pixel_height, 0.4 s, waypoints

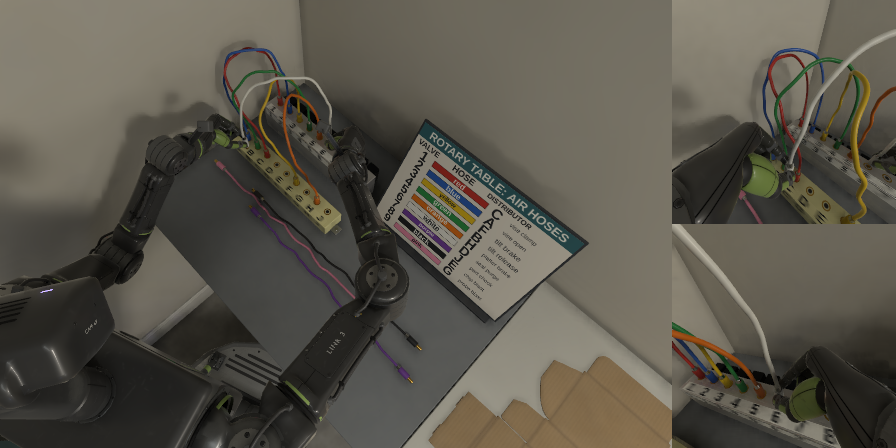R 1 913 658, -50 72 48, 70 1 71, 2, tips 15 35 124, 16 58 126, 7 45 63, -10 43 56, -22 42 51. L -222 871 627, 65 74 16, 22 2 -98, 2, tips 15 -35 124, 16 -58 126, 7 -45 62, -10 -44 55, -22 -42 51. Base. Camera 1034, 1 91 42, 100 -1 0

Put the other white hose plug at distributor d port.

R332140117500500500498t503519493i503480492m500500500r500500501l500499500 L241139164500500500498t502481493i503519492m500500500r500501501l500500500 B501500500
